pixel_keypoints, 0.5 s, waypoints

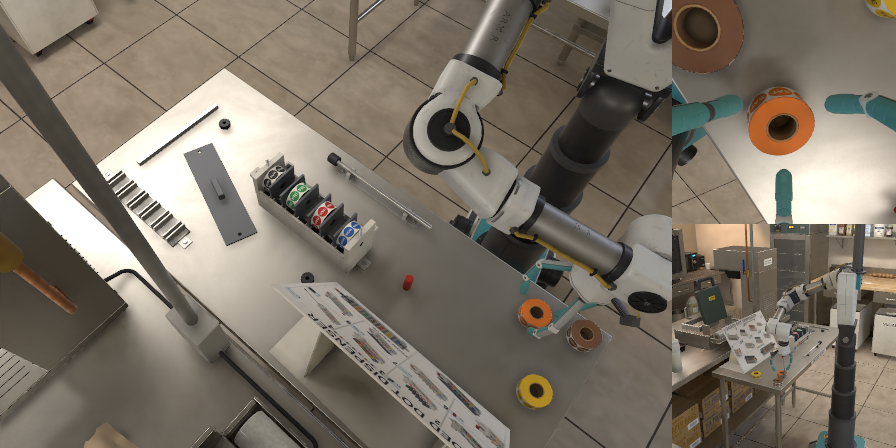R 394 169 1013, -26 46 85, -97 -13 -22, 78, tips 0 -45 199, 39 22 200, -39 23 199. Base. Camera 998, 1 -48 -88

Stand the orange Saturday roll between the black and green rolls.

R738599513718635511677627512t500503500i498499500m502499500 B500500500
